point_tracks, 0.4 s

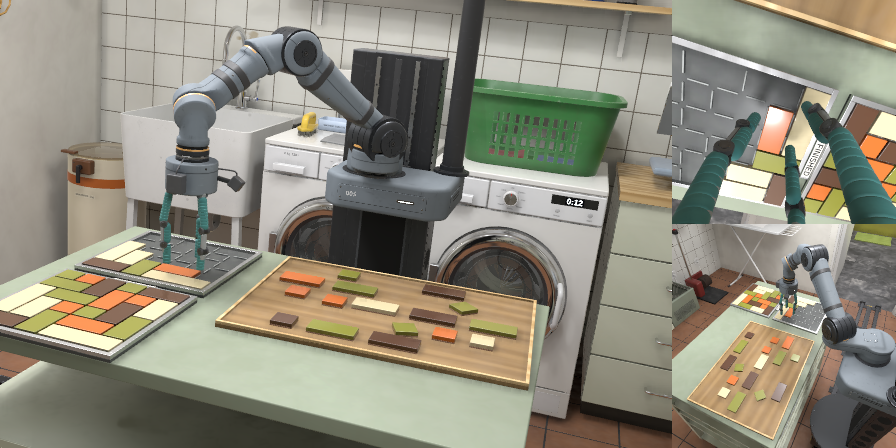R -293 66 1575, -9 96 27, 67 26 -70, 69. Camera 573, 9 -96 -27
0: (189.9, 197.7, 1.542)
1: (175.9, 249.7, 1.606)
2: (199.9, 262.7, 1.544)

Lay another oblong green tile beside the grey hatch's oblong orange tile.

0: (236.8, 201.3, 1.517)
1: (220.6, 253.7, 1.583)
2: (247.7, 267.4, 1.519)
